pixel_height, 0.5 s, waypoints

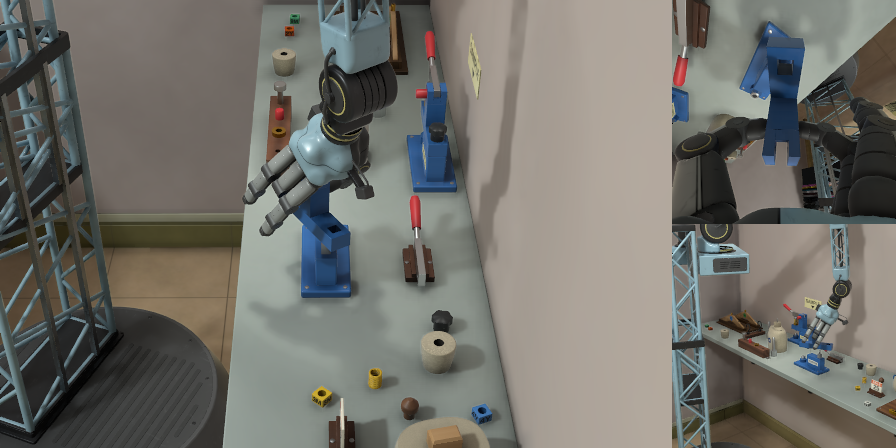R -28 948 1316, -23 90 36, -85 -1 -52, 29, tips 0 -29 158, 30 95 176, 0 23 160, -30 95 177. Base. Camera 1136, 1 61 79, 100 -1 0

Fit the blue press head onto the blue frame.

R323173187499555499485t500514493i500500500m500477488r500500500
